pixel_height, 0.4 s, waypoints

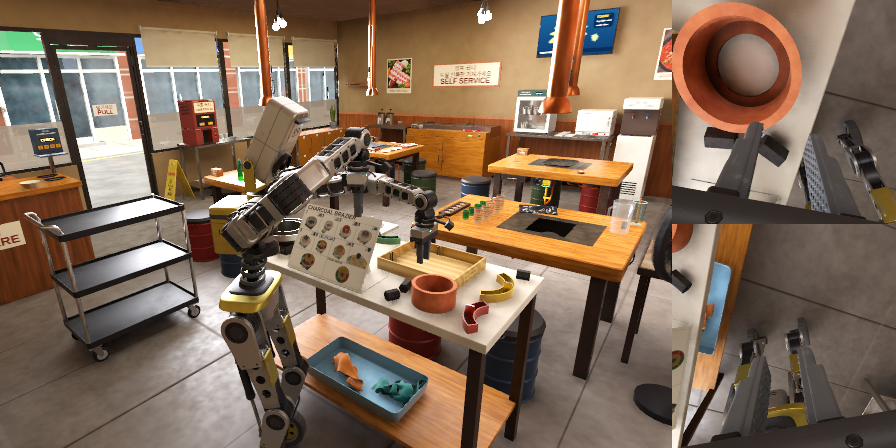R 55 365 1164, 1 100 0, -18 0 -98, 24. L 287 597 1337, 0 100 0, -65 0 -76, 34. Base. Camera 798, -1 33 94, 100 3 0

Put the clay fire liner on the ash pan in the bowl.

R358210433 L423283106499504500500 B500500500
